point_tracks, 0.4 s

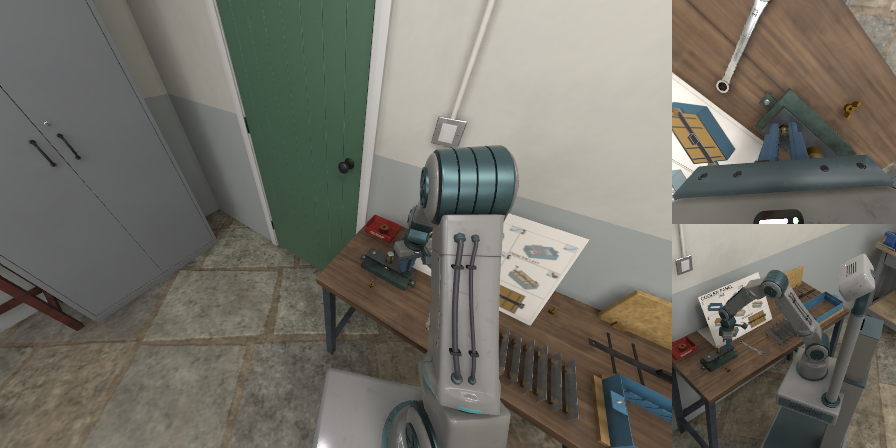R 245 152 785, -1 74 67, -98 14 -17, 12. Base. Camera 710, 0 -74 -67
0: (413.2, 242.9, 0.705)
1: (409.1, 265.5, 0.788)
2: (400.6, 267.1, 0.782)
base: (0.000, 0.000, 0.000)

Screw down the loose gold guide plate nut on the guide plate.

0: (413.2, 242.9, 0.705)
1: (408.5, 266.8, 0.784)
2: (401.6, 265.7, 0.787)
